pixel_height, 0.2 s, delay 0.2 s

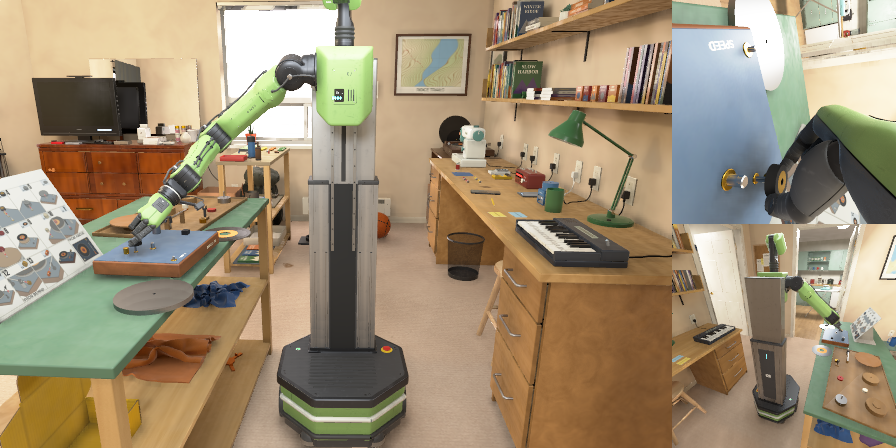R -552 392 1227, -69 72 -3, 6 1 -100, 16, tips 15 25 125, 15 68 125, 7 45 63, -10 43 56. Base. Camera 475, 0 27 96, 100 0 0

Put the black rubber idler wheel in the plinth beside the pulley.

R135241076500499500485t500512497i502488497m500500500r500500500
